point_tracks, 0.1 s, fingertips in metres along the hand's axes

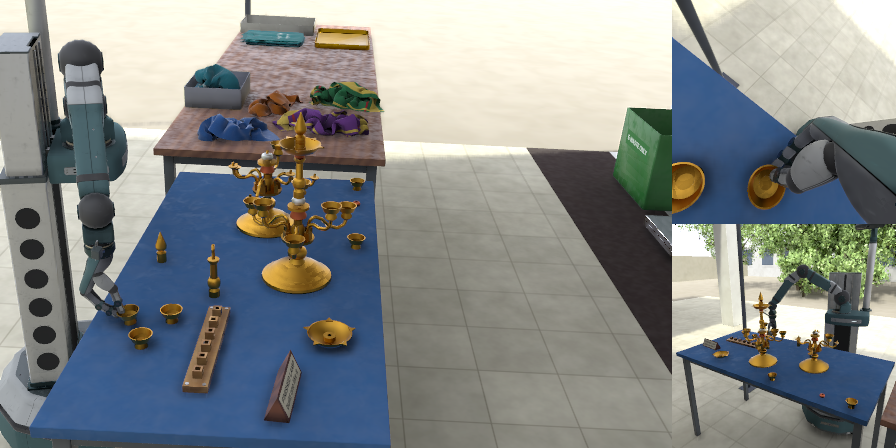R -489 192 1664, 56 78 29, -82 48 32, 0, tips 16 40 124, 21 53 125, 4 50 125. Base. Camera 931, 4 -91 -42
0: (81.1, 268.2, 1.629)
1: (119.8, 306.9, 1.661)
2: (113.3, 310.8, 1.667)
3 thumb: (0.016, 0.040, 0.124)
4 index: (0.021, 0.053, 0.125)
5 middle: (0.004, 0.050, 0.125)
base: (0.000, 0.000, 0.000)

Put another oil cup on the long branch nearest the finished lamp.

0: (80.7, 265.6, 1.627)
1: (119.6, 304.2, 1.658)
2: (113.1, 308.2, 1.664)
3 thumb: (0.016, 0.049, 0.121)
4 index: (0.020, 0.047, 0.123)
5 middle: (0.004, 0.046, 0.124)
